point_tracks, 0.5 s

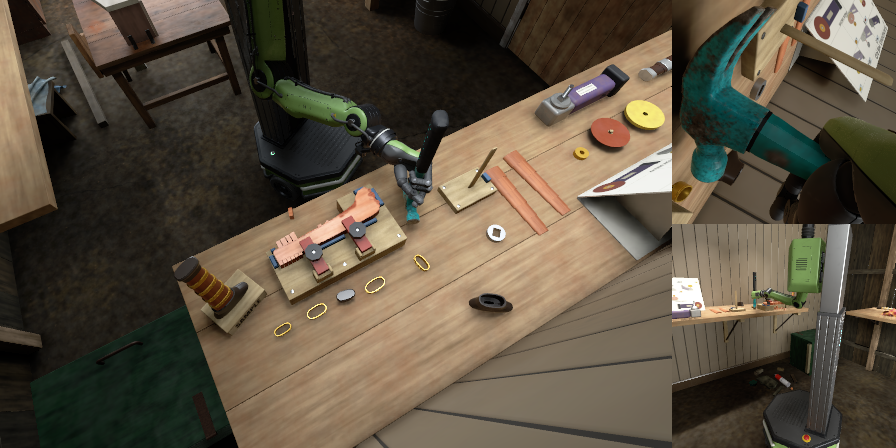R 173 -45 784, 5 97 -25, 100 -4 5, 0, tips 9 54 117, 19 45 120, 6 41 67, -10 40 61. Base. Camera 1623, -1 -43 -90
0: (409.3, 151.2, 0.814)
1: (410.6, 202.2, 0.784)
2: (419.8, 201.9, 0.785)
3: (0.009, 0.054, 0.117)
4: (0.019, 0.045, 0.120)
5: (0.006, 0.041, 0.067)
6: (-0.010, 0.040, 0.061)
base: (0.000, 0.000, 0.000)

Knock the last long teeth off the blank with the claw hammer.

0: (409.3, 149.6, 0.817)
1: (410.3, 200.5, 0.787)
2: (419.6, 200.2, 0.788)
3: (0.012, 0.053, 0.118)
4: (0.021, 0.051, 0.123)
5: (0.006, 0.042, 0.065)
6: (-0.010, 0.040, 0.058)
